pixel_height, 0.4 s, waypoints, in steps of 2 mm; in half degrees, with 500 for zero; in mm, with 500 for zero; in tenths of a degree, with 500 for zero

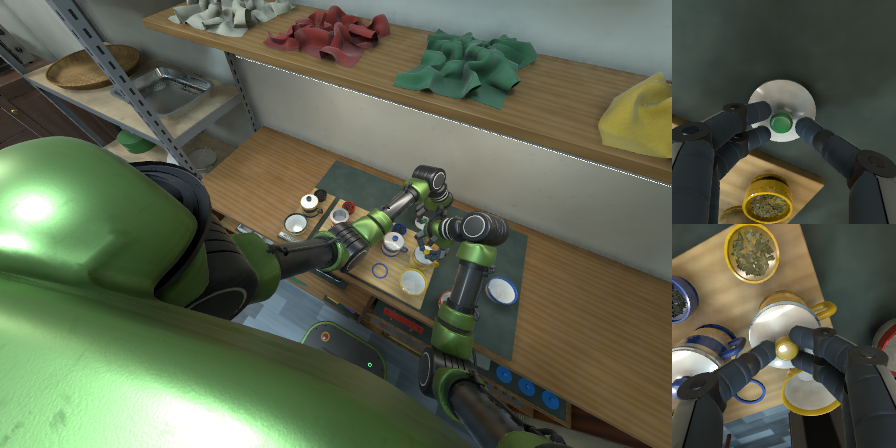R 294 672 298, 2 100 -3, 67 -3 -74, 10, tips 0 -14 145, 12 13 146, -12 13 146. L 352 740 464, 0 100 0, 100 0 -10, 20, tips 0 18 145, 12 -19 146, -12 -18 146. Base. Camera 1630, 0 86 51, 100 0 0

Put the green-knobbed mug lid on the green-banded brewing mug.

R425250478501500500490t500503499i500497499m500497499 L425219443501500500496t500497501i500504501m500505501 B500500500
